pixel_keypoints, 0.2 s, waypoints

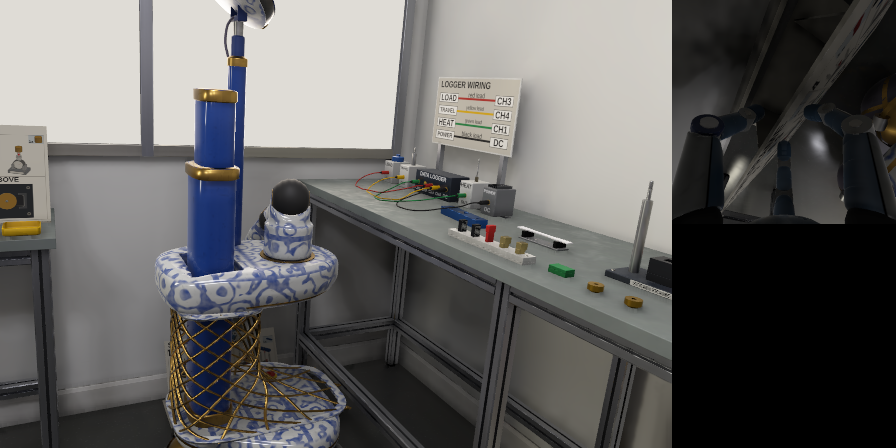R -438 443 2096, -7 97 23, 43 24 -87, 52, tips 0 -34 147, 29 17 146, -30 17 147. Base. Camera 1190, 7 -97 -23

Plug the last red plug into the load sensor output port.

R385629500382668498386678503t500505501i496497500m504498499 B500500500
